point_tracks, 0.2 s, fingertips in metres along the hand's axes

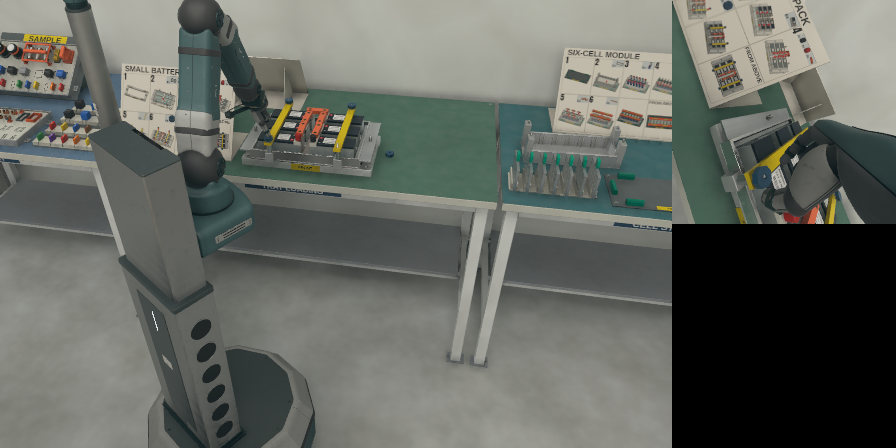R -221 -306 1896, 30 71 63, -15 -62 77, 24, tips 15 20 124, 15 74 125, 7 43 74. Base. Camera 1947, -1 -78 -63
0: (251.7, 96.6, 1.820)
1: (266.8, 131.5, 1.879)
2: (266.0, 124.8, 1.913)
3 thumb: (0.015, 0.020, 0.124)
4 index: (0.015, 0.074, 0.125)
5 middle: (0.007, 0.043, 0.074)
base: (0.000, 0.000, 0.000)

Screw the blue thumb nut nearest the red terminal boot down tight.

0: (256.8, 96.5, 1.825)
1: (266.3, 133.2, 1.883)
2: (267.6, 126.3, 1.916)
3 thumb: (0.016, 0.019, 0.125)
4 index: (0.016, 0.074, 0.125)
